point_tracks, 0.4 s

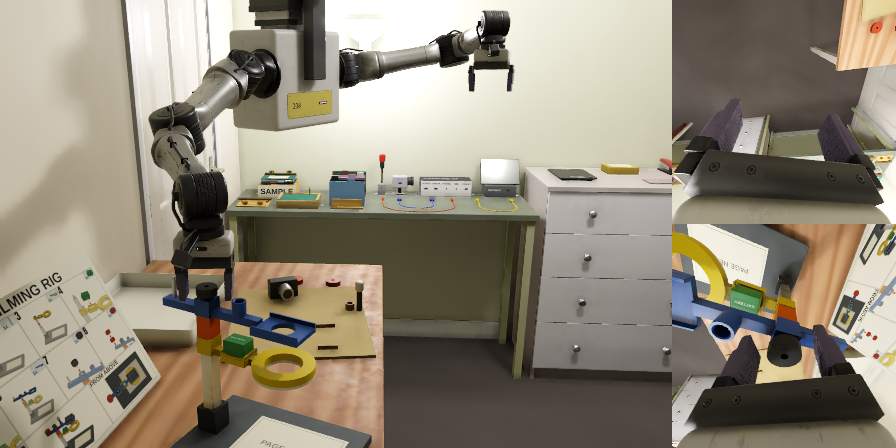R -225 116 1035, -2 96 29, -100 0 -6, 66. L 441 -390 1699, 0 98 20, -93 -8 36, 94. Base. Camera 691, 0 -96 -28
0: (202.2, 223.7, 1.001)
1: (230.5, 289.5, 1.038)
2: (180.4, 289.9, 1.033)
10: (491.8, 42.6, 1.675)
11: (469.3, 86.5, 1.720)
12: (510.1, 86.2, 1.678)
base: (0.000, 0.000, 0.000)

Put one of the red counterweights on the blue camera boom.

0: (201.8, 217.4, 0.998)
1: (230.7, 283.7, 1.035)
2: (179.5, 284.0, 1.030)
